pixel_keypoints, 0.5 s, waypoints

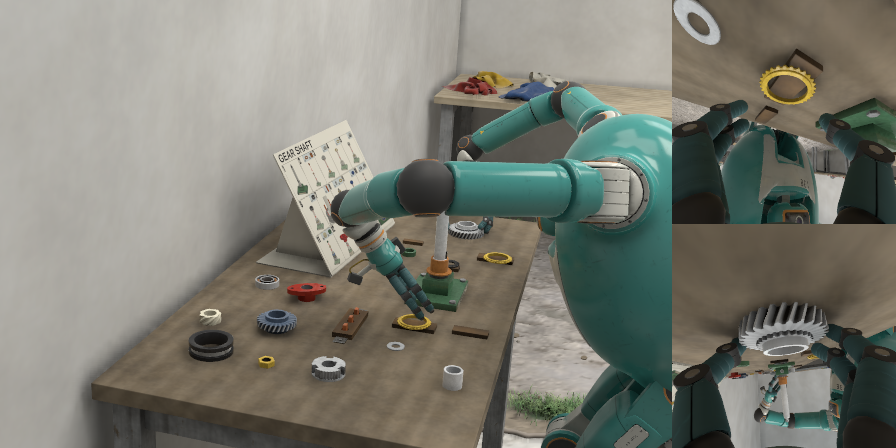R 335 5 2355, -11 89 -44, 98 1 -21, 78, tips 0 -50 146, 12 51 146, -12 39 147. L 158 153 1793, 57 78 27, -16 -22 96, 79, tips 0 49 145, 12 -47 147, -12 -48 147. Camera 766, 3 -95 -32

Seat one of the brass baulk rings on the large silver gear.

R630438499613498498643498500t500528496i500468497m500484497 L546544500573602502585627498t500500500i500500500m500500500
